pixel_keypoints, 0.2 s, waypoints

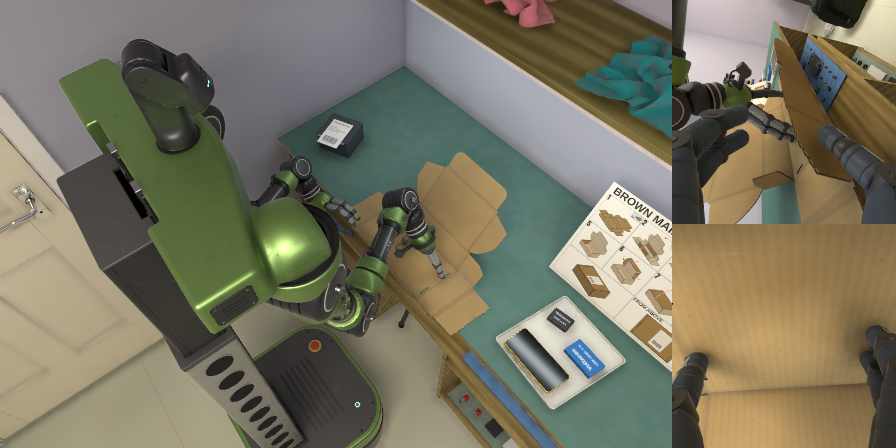R 257 96 1544, 21 48 85, -58 -65 50, 126, tips 0 -76 145, 12 76 146, -12 74 147. L 45 6 1563, 77 58 -27, -10 54 84, 59, tips 0 39 145, 12 -38 147, -12 -38 147. Base. Camera 2121, -11 -56 -82

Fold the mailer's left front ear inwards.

R582524508601575508570529506t500510504i500488504m500500500 L482467504511513505514490500t500500500i500500500m500500500 B500500500
